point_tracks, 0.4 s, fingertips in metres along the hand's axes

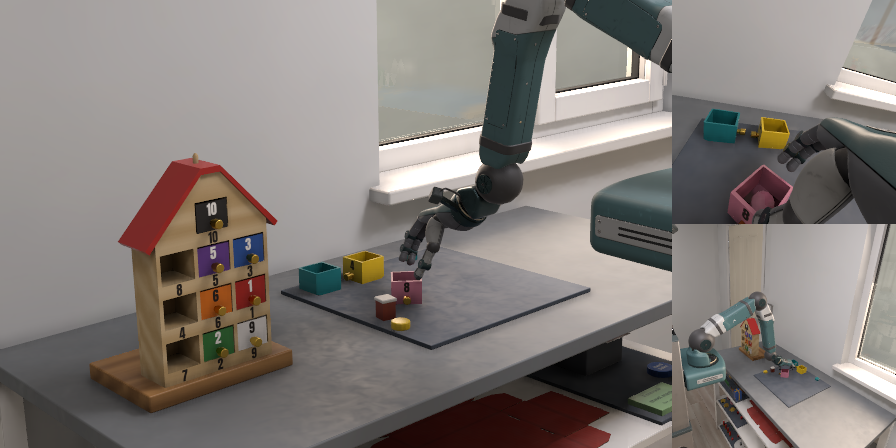R 134 68 1910, -43 88 22, -22 -34 91, 57, tips 15 11 124, 21 83 126, 4 83 126. Base. Camera 638, -3 -97 -26
0: (443.6, 201.2, 1.883)
1: (419.0, 271.0, 1.875)
2: (406.1, 254.2, 1.946)
3 thumb: (0.015, 0.011, 0.124)
4 index: (0.021, 0.083, 0.126)
5 middle: (0.004, 0.083, 0.126)
base: (0.000, 0.000, 0.000)

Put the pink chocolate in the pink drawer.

0: (448.1, 199.7, 1.884)
1: (423.5, 269.7, 1.875)
2: (410.5, 252.3, 1.949)
3 thumb: (0.015, 0.009, 0.124)
4 index: (0.021, 0.084, 0.126)
5 middle: (0.005, 0.084, 0.126)
